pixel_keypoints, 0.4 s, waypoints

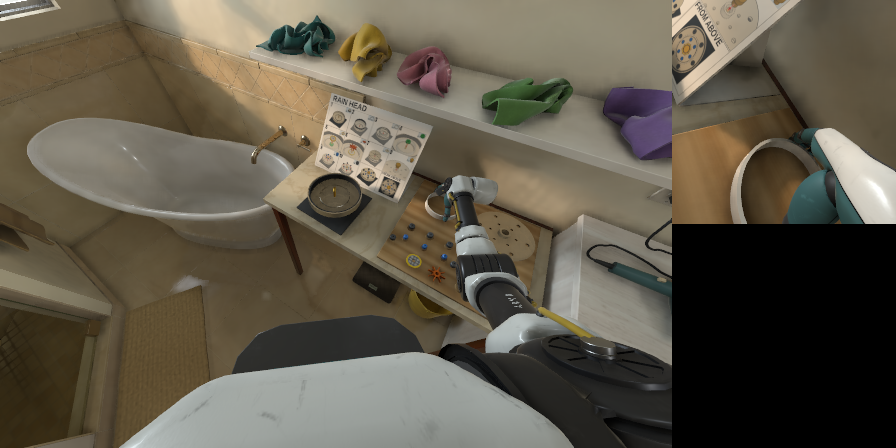R 410 -74 877, 0 56 83, 4 -83 56, 96, tips 16 -23 117, 21 115 119, 4 115 121, -13 112 119, -28 106 101. Base. Head -6 56. Camera 1548, 0 -56 -83

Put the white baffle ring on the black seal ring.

R608440440599493445593457449t496509503i499488505m501493502r501497501 B500500500
